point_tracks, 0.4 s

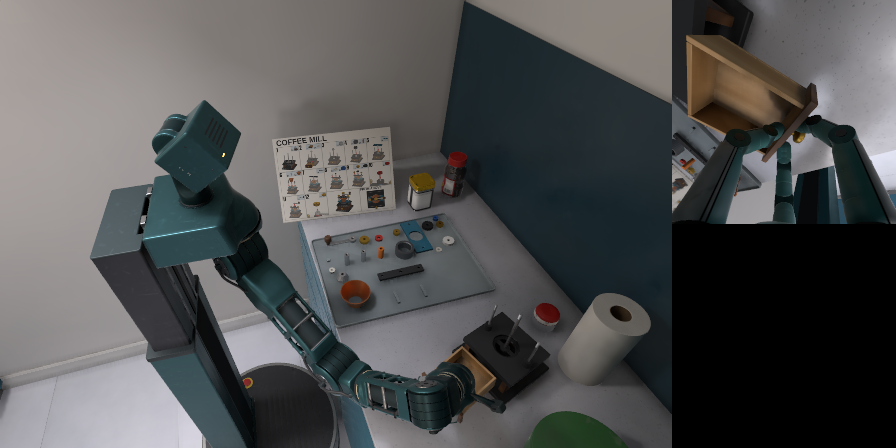R 238 380 891, 10 49 86, -80 56 -22, 18, tips 0 -8 153, 19 11 153, -19 11 152. Base. Camera 991, -4 -73 -68
0: (449.8, 385.9, 0.787)
1: (448.3, 388.0, 0.895)
2: (435.7, 399.2, 0.886)
3: (0.000, -0.008, 0.153)
4: (0.019, 0.011, 0.153)
5: (-0.019, 0.011, 0.152)
base: (0.000, 0.000, 0.000)

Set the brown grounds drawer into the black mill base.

0: (449.5, 387.9, 0.808)
1: (443.6, 390.5, 0.916)
2: (436.3, 396.6, 0.911)
3: (0.000, 0.010, 0.142)
4: (0.010, 0.006, 0.150)
5: (-0.010, 0.005, 0.148)
base: (0.000, 0.000, 0.001)
